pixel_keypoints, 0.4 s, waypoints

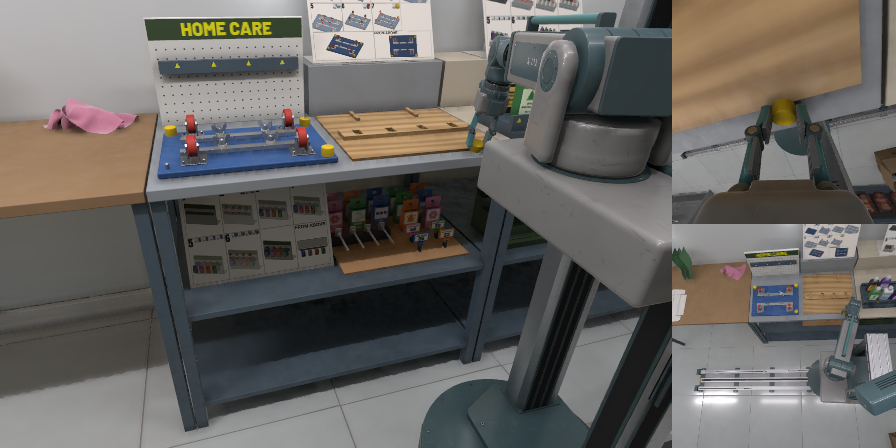R 375 -218 1169, -11 80 59, 99 10 6, 30. Base. Camera 1202, 1 -87 -49

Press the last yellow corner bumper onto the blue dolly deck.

R652277476635346477642348475 B500500500
